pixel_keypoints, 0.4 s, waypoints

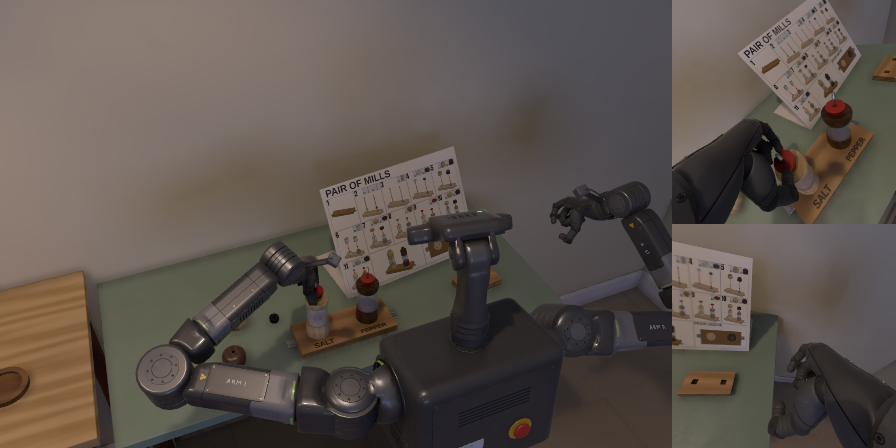R 556 20 1528, -37 74 56, -6 -62 78, 29, tips 16 17 107, 16 77 107, 6 43 74, -10 40 66, -21 40 59. L -47 161 1410, 22 76 61, -4 63 -78, 17, tips 17 -25 107, 17 -68 108, 6 -45 63, -10 -43 56, -22 -41 51. Base. Camera 1164, -2 -78 -63

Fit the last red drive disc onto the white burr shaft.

R745456500t500500500i500500500m500500499r500500500l500500500 L466549505479610509480600500t499498499i501506497m500500500r500500500l501501501 B500500500
